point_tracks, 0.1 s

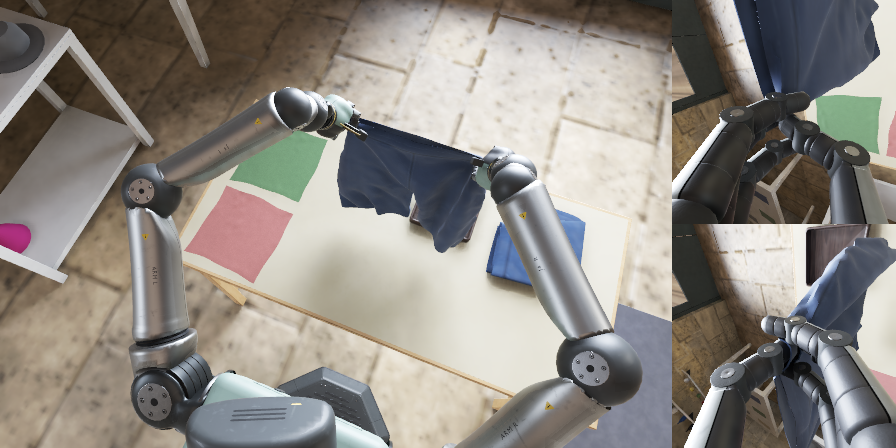R 347 -135 1003, 14 -22 97, -31 92 25, 0, tips 0 2 143, 23 -8 141, 0 17 151, -23 -3 144. L 26 -250 1061, 34 -15 93, -52 79 32, 0, tips 0 5 141, 23 12 141, 0 -9 150, -23 12 141. Base. Camera 1443, -3 -38 -93
0: (498.6, 169.0, 0.887)
1: (489.1, 159.7, 1.000)
2: (485.6, 168.0, 1.005)
3: (0.000, 0.002, 0.143)
4: (0.023, -0.008, 0.141)
5: (0.000, 0.017, 0.151)
6: (-0.023, -0.003, 0.144)
10: (328.0, 115.5, 0.950)
11: (343.6, 123.1, 1.064)
12: (348.0, 115.8, 1.058)
13: (0.000, 0.005, 0.141)
14: (0.023, 0.012, 0.141)
15: (0.000, -0.009, 0.150)
16: (-0.023, 0.012, 0.141)
base: (0.000, 0.000, 0.000)

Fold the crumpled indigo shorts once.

0: (499.9, 169.4, 0.886)
1: (490.1, 160.1, 1.000)
2: (486.6, 168.4, 1.005)
3: (0.000, 0.019, 0.131)
4: (0.023, -0.009, 0.141)
5: (0.000, -0.010, 0.140)
6: (-0.023, -0.009, 0.141)
10: (327.0, 115.3, 0.949)
11: (342.5, 122.8, 1.064)
12: (346.9, 115.6, 1.058)
13: (0.000, -0.006, 0.134)
15: (0.000, 0.013, 0.139)
16: (-0.023, 0.011, 0.141)
